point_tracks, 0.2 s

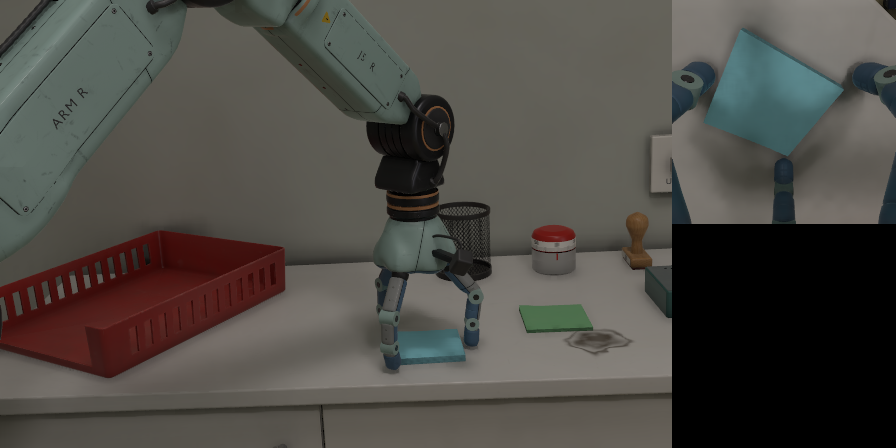R 96 133 1110, 5 96 26, -100 5 2, 108, tips 0 -62 147, 53 31 147, -53 31 147. Camera 440, -7 -96 -26
0: (413.1, 238.6, 1.078)
1: (470.6, 333.8, 1.109)
2: (362.1, 339.0, 1.111)
3: (0.000, -0.062, 0.147)
4: (0.053, 0.031, 0.147)
5: (-0.053, 0.031, 0.147)

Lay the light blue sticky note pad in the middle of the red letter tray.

0: (413.0, 238.1, 1.078)
1: (469.8, 333.3, 1.109)
2: (363.0, 338.6, 1.111)
3: (0.000, -0.059, 0.147)
4: (0.051, 0.030, 0.146)
5: (-0.051, 0.030, 0.147)
